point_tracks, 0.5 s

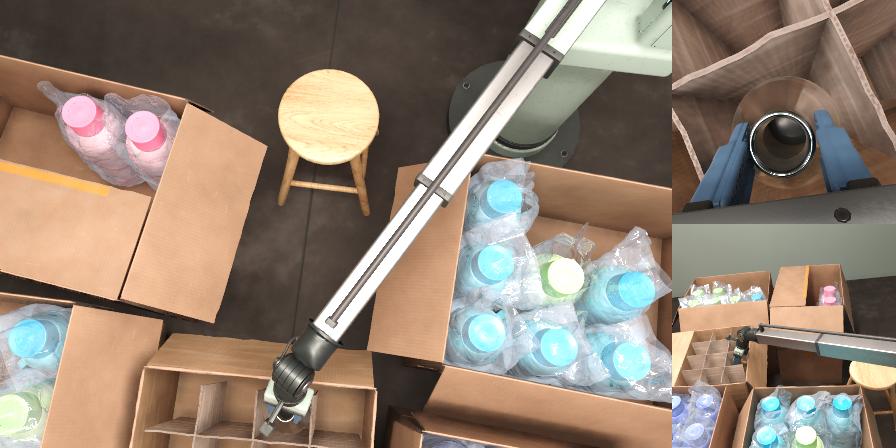R -114 419 1270, -14 59 80, -94 -33 7, 49. Camera 1955, 1 -24 -97
0: (288.5, 391.4, 1.174)
1: (298.7, 415.6, 1.268)
2: (269.8, 404.9, 1.272)

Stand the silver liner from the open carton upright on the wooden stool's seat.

0: (287.9, 391.9, 1.156)
1: (295.5, 415.4, 1.250)
2: (271.7, 406.6, 1.253)
